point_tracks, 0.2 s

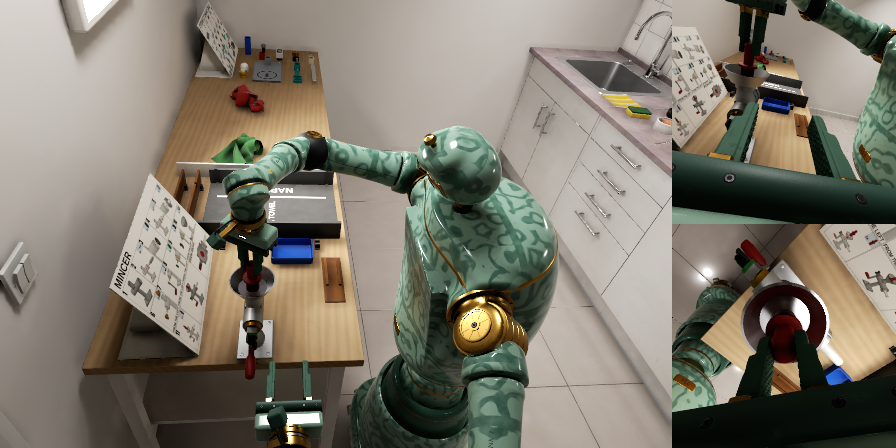R -186 92 988, -8 75 65, -90 -33 27, 22. L -88 269 834, -8 -65 75, 99 1 12, 50. Base. Camera 1811, 8 -76 -65
0: (247.7, 223.9, 0.910)
1: (258.5, 268.5, 0.982)
2: (242.2, 261.6, 0.994)
10: (288.1, 433.3, 0.743)
11: (306.6, 367.7, 0.838)
12: (268.6, 368.8, 0.830)
base: (0.000, 0.000, 0.000)

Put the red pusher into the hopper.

0: (248.1, 228.3, 0.918)
1: (254.5, 270.5, 0.993)
2: (246.7, 267.3, 0.999)
10: (288.1, 433.4, 0.743)
11: (306.5, 367.7, 0.838)
12: (268.6, 368.9, 0.829)
